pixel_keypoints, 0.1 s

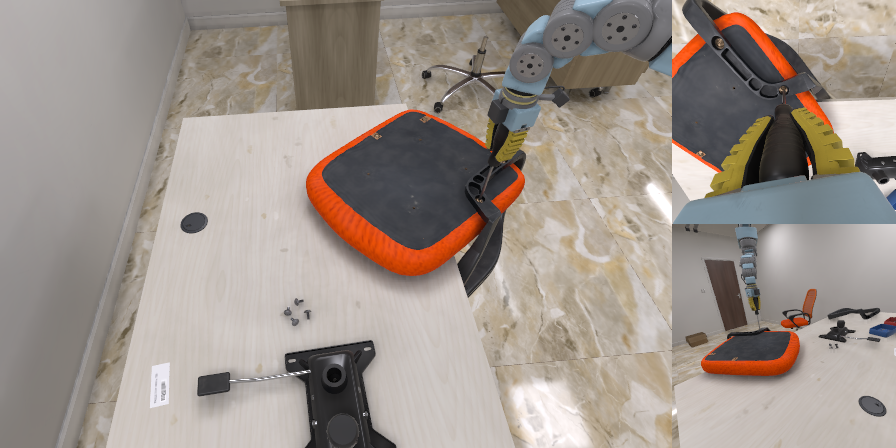R 348 -156 897, 1 63 78, 31 74 -60, 17. Base. Camera 854, -2 -63 -78

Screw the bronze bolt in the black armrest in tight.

R676321500659386496659397504 B500500500
